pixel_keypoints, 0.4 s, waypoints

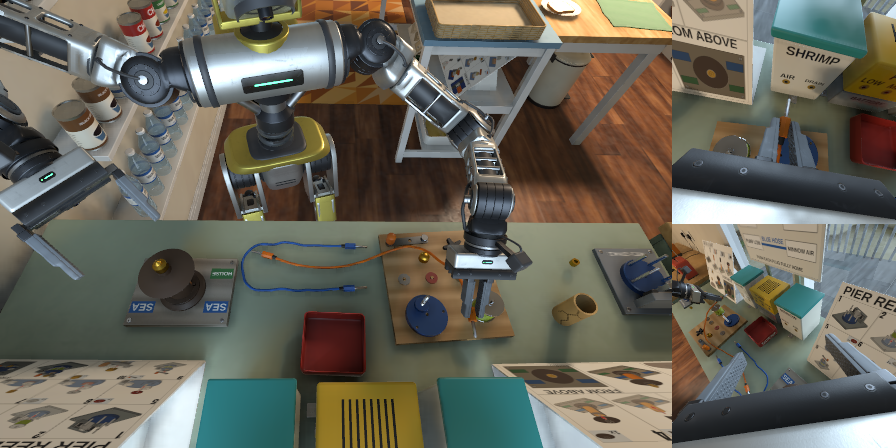R -310 23 467, 63 74 23, -61 66 -44, 110. L 256 161 623, -3 96 28, -100 -3 -1, 14. Base. Camera 742, 3 -54 -84

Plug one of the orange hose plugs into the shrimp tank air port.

R209425500 L636601546624683543634683543 B500500500
